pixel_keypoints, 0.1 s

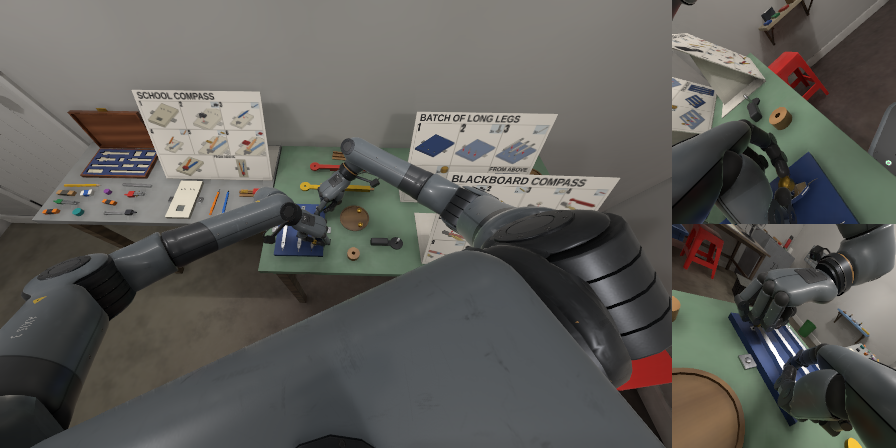R -22 -58 801, -13 54 83, -85 37 -37, 0, tips 35 77 94, 30 110 121, 6 40 65, -13 37 60. L -66 58 734, -1 48 88, -100 -6 2, 2, tips 16 -32 107, 25 -57 109, 6 -45 64, -13 -42 57. Base. Head -24 61. Camera 696, 0 -48 -88

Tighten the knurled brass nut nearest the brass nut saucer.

R497441504496473506490477501t500500500i501496501m500500500r500500500 L475499502477525501480524503t502494498i499507497m500500500r500500500 B500500500
